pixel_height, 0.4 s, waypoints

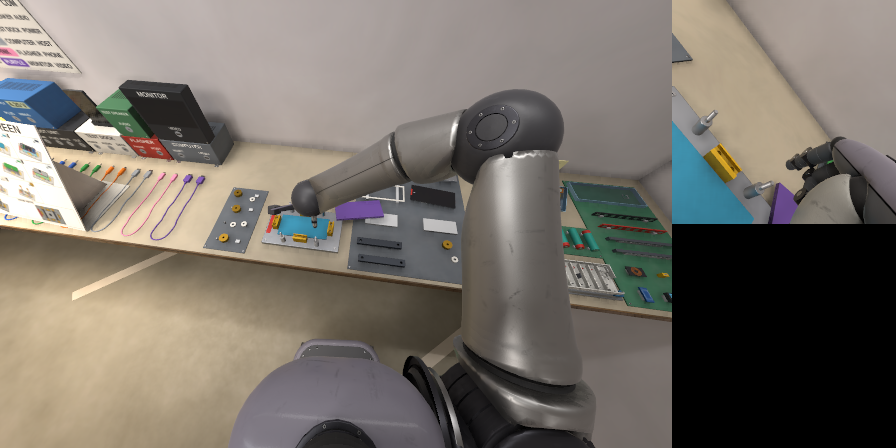R -52 508 365, 0 100 1, 10 -1 99, 58, tips 13 -8 104, 13 88 104, 5 37 63, -8 34 56. Base. Head 2 58. Camera 598, 0 85 53, 100 0 0

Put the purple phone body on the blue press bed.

R349199065488481502501t500499500i500500500m500500500r500500500
